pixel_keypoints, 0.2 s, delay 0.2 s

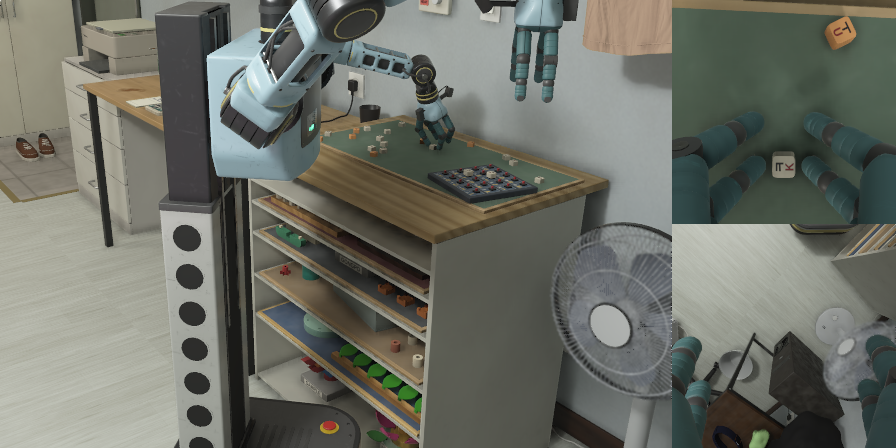R 289 -210 1122, -1 92 39, 15 -38 91, 112, tips 19 -66 131, 19 66 131, -19 66 131, -19 -66 131. L 286 -235 2125, 27 78 57, 63 31 -72, 27, tips 19 21 131, 19 -22 131, -19 -22 131, -19 22 131. Base. Camera 636, 1 -92 -39

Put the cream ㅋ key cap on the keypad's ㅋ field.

R701163500696303500689275500 L593319500604376503596372497t500491500i500509500m500509500r500493500 B500500500
